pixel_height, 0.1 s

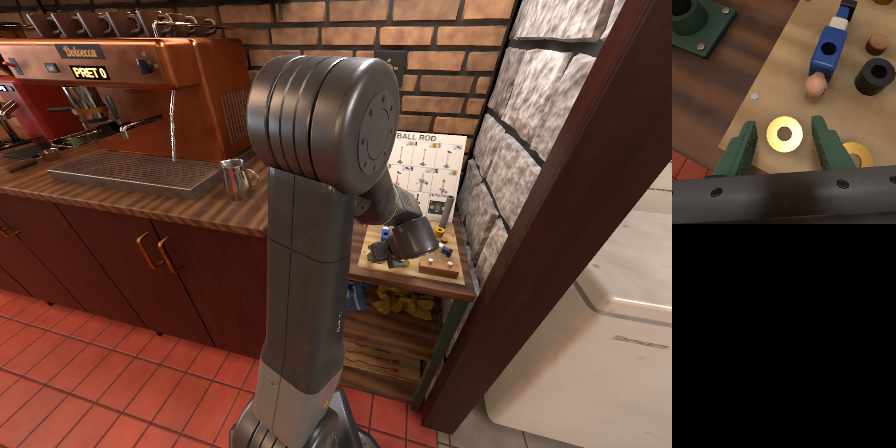R 128 510 552, -16 77 62, 97 0 25, 52. Base. Camera 530, 0 58 81, 100 0 0

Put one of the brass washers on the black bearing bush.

R379255016500500500500
